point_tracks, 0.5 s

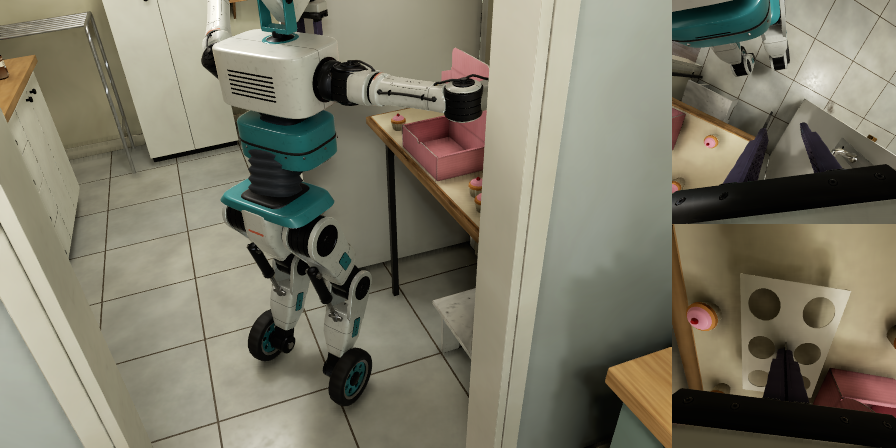R 557 -213 1562, 0 67 74, -94 26 -23, 1. L -79 -565 1859, 9 83 55, -80 -27 54, 55. Base. Camera 1679, -9 -83 -56
0: (547.3, 111.4, 1.473)
1: (538.5, 145.7, 1.565)
2: (532.1, 147.4, 1.560)
10: (306.8, 14.8, 1.793)
11: (302.5, 51.0, 1.879)
12: (320.1, 53.4, 1.839)
base: (0.000, 0.000, 0.000)

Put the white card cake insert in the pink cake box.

0: (543.1, 117.3, 1.383)
1: (531.9, 153.6, 1.474)
2: (526.1, 155.9, 1.467)
10: (306.9, 14.8, 1.792)
11: (302.5, 51.0, 1.879)
12: (320.1, 53.5, 1.839)
